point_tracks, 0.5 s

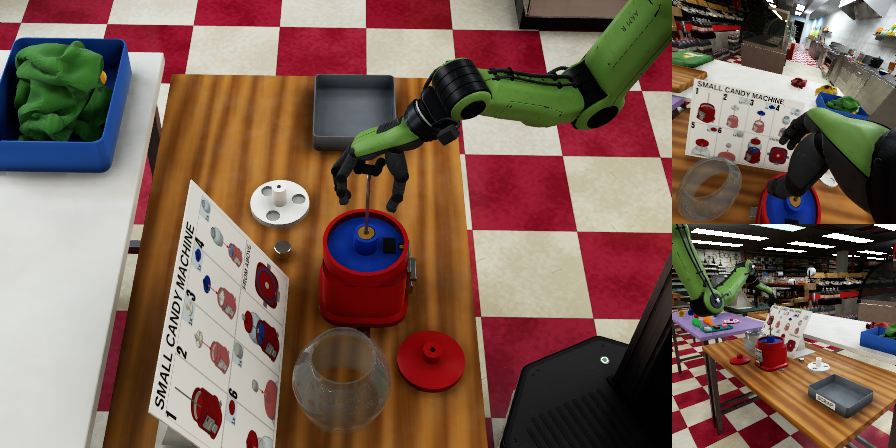R 49 -38 1441, -12 85 51, -97 -21 13, 56, tips 15 11 124, 24 83 126, 6 82 126, -10 40 66. Base. Camera 1406, 1 -64 -77
0: (378.8, 125.9, 1.380)
1: (392.3, 203.0, 1.436)
2: (343.2, 192.6, 1.446)
3: (0.015, 0.011, 0.124)
4: (0.024, 0.083, 0.126)
5: (0.006, 0.082, 0.126)
6: (-0.010, 0.040, 0.066)
base: (0.000, 0.000, 0.000)

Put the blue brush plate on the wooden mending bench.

0: (401.1, 99.0, 1.477)
1: (399.3, 177.9, 1.513)
2: (358.0, 159.1, 1.537)
4: (0.024, 0.082, 0.125)
5: (0.006, 0.083, 0.125)
